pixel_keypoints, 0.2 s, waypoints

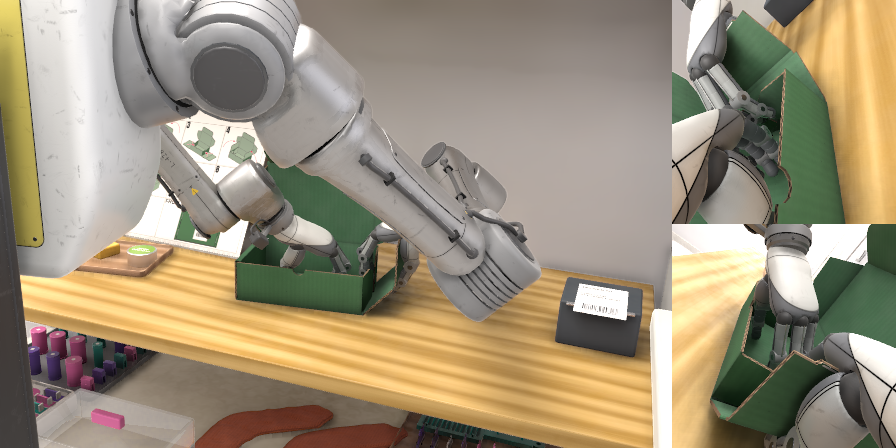R 83 101 1291, -20 89 40, -85 -36 38, 32, tips 16 31 132, 25 77 135, 6 81 135, -11 89 131. L -42 114 1310, -5 83 55, -98 8 -21, 65, tips 12 -11 134, 24 -93 135, 7 -92 135, -11 -93 132. Base. Camera 540, 3 -95 -31

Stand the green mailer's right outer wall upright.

R575504495557596504542579497t500516495i498485497m500490498r500495500 L478521503452606503496601503t500500500i501501501m500500500r500499500 B500500501
